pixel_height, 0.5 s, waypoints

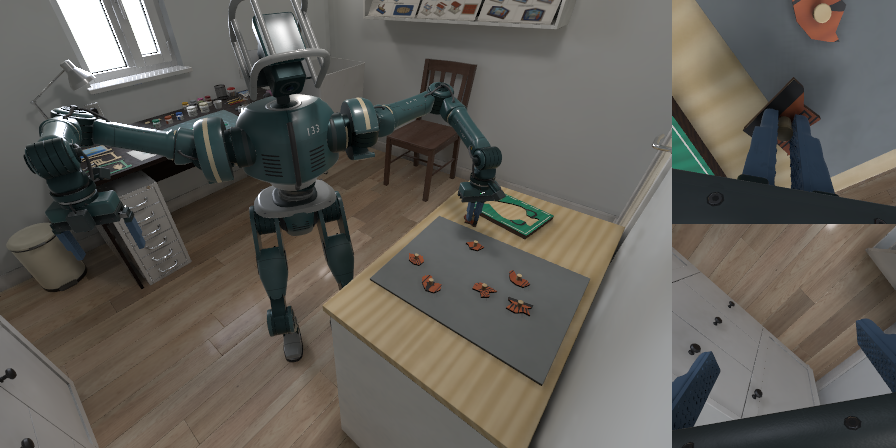R -504 445 524, 0 100 0, 97 0 25, 110. L 412 663 865, 0 100 0, -100 0 -3, 11. Base. Camera 732, -3 61 79, 100 5 0

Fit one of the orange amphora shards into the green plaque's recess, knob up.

R109247287 L520208073500540500489 B500500500
